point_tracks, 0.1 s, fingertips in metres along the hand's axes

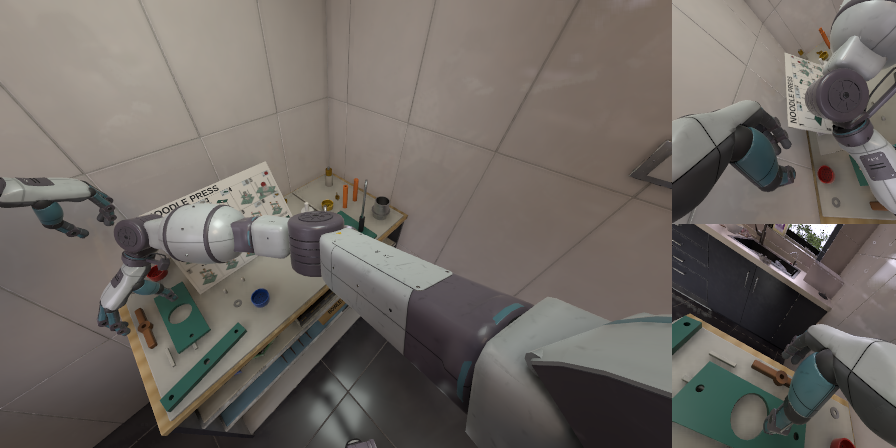R -535 249 643, 3 72 69, -71 50 -49, 104, tips 21 -4 153, 33 120 155, 9 120 154. L -610 1 566, -19 62 76, -43 64 -63, 31, tips 22 -32 153, 34 -83 154, 9 -84 155. Base. Head -15 46. Camera 1540, 0 -70 -72
0: (117.9, 288.3, 0.560)
1: (170.5, 295.9, 0.674)
2: (121.6, 326.2, 0.613)
3 thumb: (0.021, -0.004, 0.153)
4 index: (0.033, 0.120, 0.155)
5 middle: (0.009, 0.120, 0.154)
10: (55.6, 188.1, 0.475)
11: (79.9, 230.2, 0.550)
12: (102.4, 217.2, 0.582)
13 thumb: (0.022, -0.032, 0.153)
14 index: (0.034, -0.083, 0.154)
15 middle: (0.009, -0.084, 0.155)
base: (0.000, 0.000, 0.000)
head: (-0.261, 0.798)

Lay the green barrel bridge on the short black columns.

0: (118.5, 288.2, 0.560)
1: (170.9, 296.0, 0.674)
2: (121.8, 326.2, 0.612)
10: (56.1, 188.0, 0.475)
11: (80.3, 230.2, 0.550)
12: (102.9, 217.1, 0.582)
14 index: (0.034, -0.084, 0.155)
